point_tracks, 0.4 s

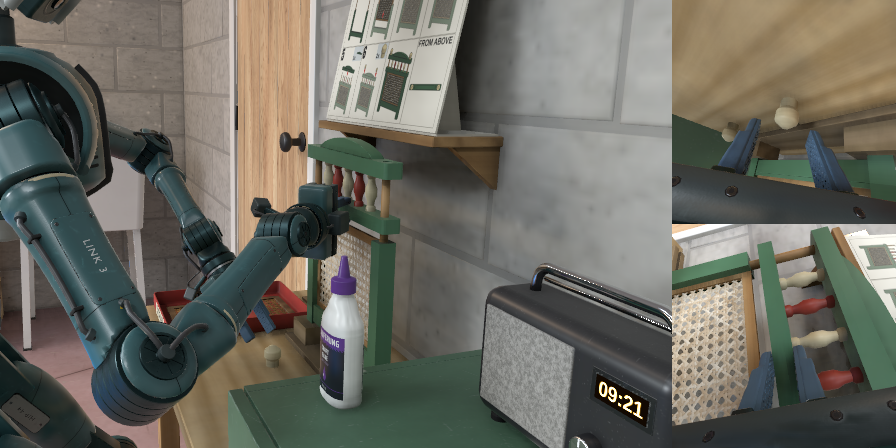R 11 -22 1069, 41 -18 90, 2 -98 -21, 22. L -143 196 1178, 54 82 -21, 54 -14 83, 50. Base. Camera 499, 3 -98 -20
0: (310.1, 222.6, 0.962)
1: (341.5, 221.7, 1.073)
2: (342.0, 197.4, 1.065)
10: (224.8, 274.9, 1.203)
11: (269.3, 323.8, 1.208)
12: (244.9, 334.6, 1.149)
base: (0.000, 0.000, 0.000)

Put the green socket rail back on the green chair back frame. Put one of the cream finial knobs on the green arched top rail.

0: (309.9, 234.0, 0.965)
1: (341.4, 225.4, 1.074)
2: (341.6, 213.7, 1.070)
10: (224.7, 274.6, 1.203)
11: (269.1, 323.6, 1.208)
12: (244.8, 334.3, 1.149)
